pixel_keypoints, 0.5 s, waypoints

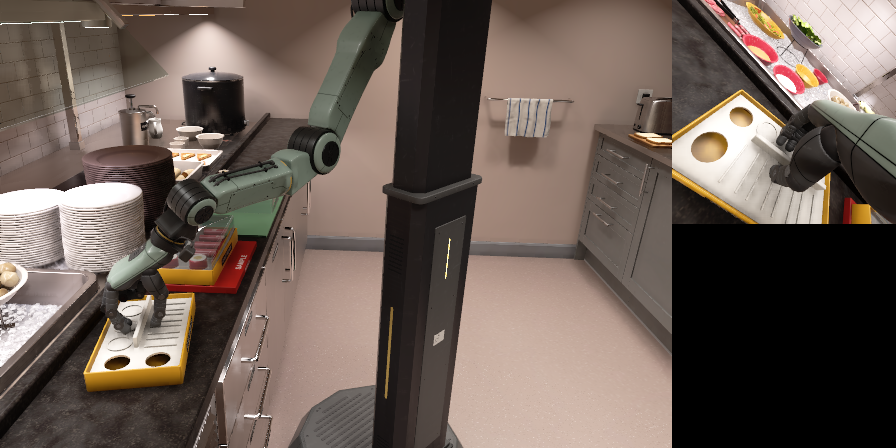R -381 189 1030, 1 92 40, -98 9 -19, 35, tips 20 29 148, 31 83 150, 8 84 150, -13 48 80. Base. Camera 1510, 2 -93 -37

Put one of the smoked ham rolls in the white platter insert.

R301510528327588527295593526t500500500i500500500m500501500r500500500 B500500501
